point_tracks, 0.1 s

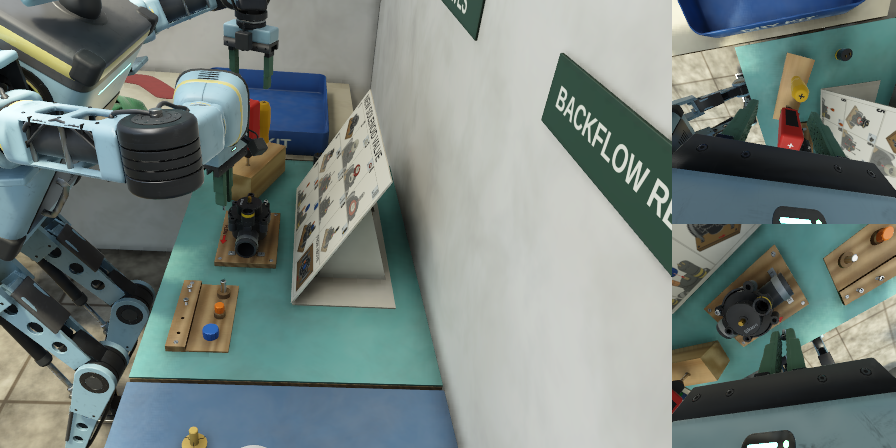R -215 -52 1116, -8 84 54, -34 49 -81, 8. L -192 -327 1319, -8 84 54, 94 25 -25, 69. Base. Camera 703, 8 -84 -54
0: (220.9, 138.5, 1.052)
1: (226.3, 192.6, 1.128)
2: (219.0, 199.3, 1.105)
10: (250.2, 24.3, 1.253)
11: (268.1, 82.3, 1.308)
12: (232.4, 74.8, 1.330)
base: (0.000, 0.000, 0.000)

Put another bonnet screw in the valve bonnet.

0: (229.1, 124.2, 1.085)
1: (233.9, 178.1, 1.160)
2: (226.7, 183.5, 1.139)
10: (250.1, 24.3, 1.254)
11: (267.9, 82.2, 1.308)
12: (232.5, 74.8, 1.329)
